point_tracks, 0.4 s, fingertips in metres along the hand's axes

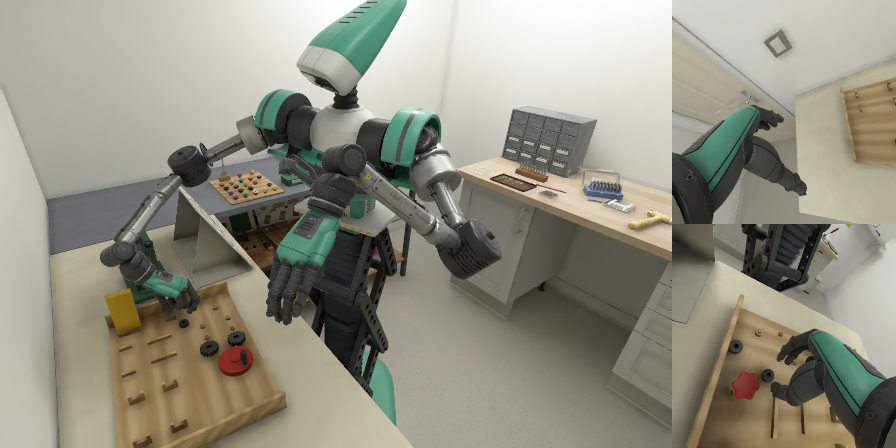R -420 226 1026, -1 88 48, 98 -8 17, 36, tips 15 21 124, 24 72 125, 6 72 125, -10 40 66, -21 39 60. L -62 109 623, -1 88 48, 55 -40 73, 96, tips 15 12 123, 21 -106 124, 4 -106 125, -13 -107 122, -28 -104 102. Base. Camera 1631, 2 -88 -48
0: (169.9, 270.8, 0.968)
1: (167.7, 308.5, 1.021)
2: (189.7, 306.0, 1.031)
3 thumb: (0.015, 0.021, 0.124)
4 index: (0.024, 0.072, 0.125)
5 middle: (0.006, 0.072, 0.125)
6 ring: (-0.010, 0.040, 0.066)
7 little: (-0.021, 0.039, 0.060)
10: (294.3, 225.6, 0.565)
11: (317.9, 272.3, 0.665)
12: (273.1, 309.8, 0.580)
13 thumb: (0.015, 0.012, 0.123)
14 index: (0.021, -0.106, 0.124)
15 middle: (0.004, -0.106, 0.125)
16 ring: (-0.013, -0.107, 0.122)
17 little: (-0.028, -0.104, 0.102)
base: (0.000, 0.000, 0.000)

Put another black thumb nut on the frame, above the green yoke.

0: (172.5, 279.9, 0.980)
1: (170.1, 316.4, 1.034)
2: (191.8, 313.9, 1.044)
10: (294.5, 225.9, 0.564)
11: (318.1, 272.6, 0.665)
12: (273.3, 310.1, 0.580)
